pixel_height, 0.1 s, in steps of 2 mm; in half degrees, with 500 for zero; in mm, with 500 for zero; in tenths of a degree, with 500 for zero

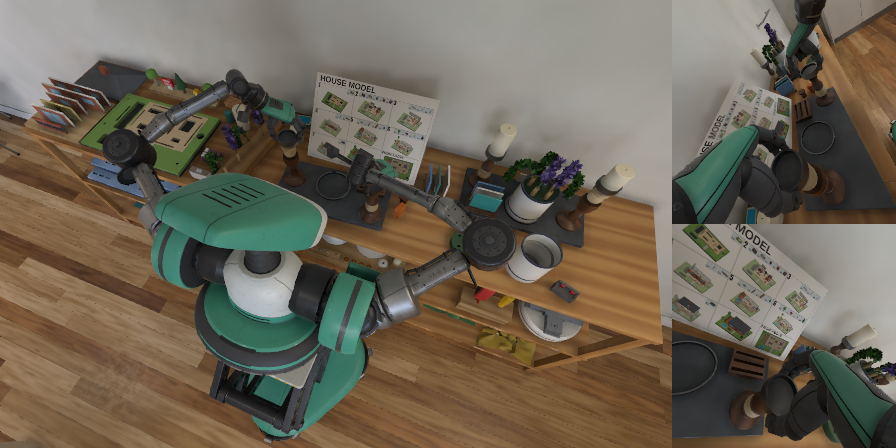R 95 846 609, -1 100 1, 62 0 78, 54, tips 16 11 124, 24 80 125, 7 80 125, -9 40 59, -21 40 53. L -171 795 765, 0 100 1, -100 0 -4, 54, tips 15 -11 124, 24 -80 126, 6 -79 126, -10 -40 59, -21 -40 54. Base. Camera 1815, -2 87 49, 100 2 0

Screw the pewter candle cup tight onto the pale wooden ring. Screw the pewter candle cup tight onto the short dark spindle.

R373184485500557500485t500512499i499492499m500492498r500501499l500500499 L286136510500558500485t501489499i500509499m500509498r500499498l500499498
